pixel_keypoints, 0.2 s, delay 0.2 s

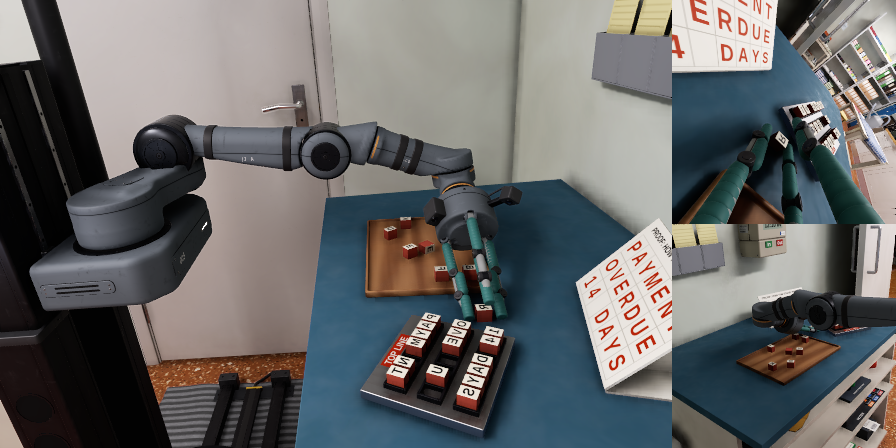R 216 117 687, 0 75 -66, -10 -66 -74, 38. Base. Camera 424, -9 -91 -39

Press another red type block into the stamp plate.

R637501443642624508652613485 B500500500
